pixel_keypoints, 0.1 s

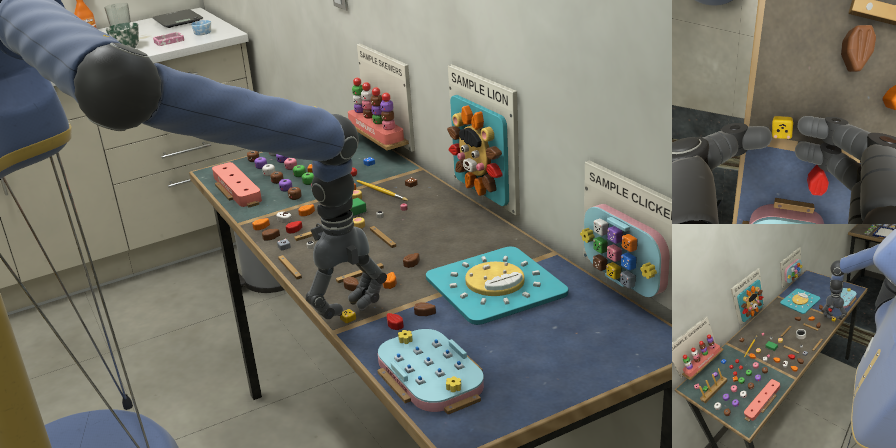R 23 165 1697, 11 89 45, 84 -33 44, 26, tips 0 -25 159, 15 24 160, -15 23 160. Base. Camera 1735, -11 -89 -45

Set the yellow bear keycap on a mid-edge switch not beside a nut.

R504550501502636502520624501t500500500i500500499m500500500 B500500500
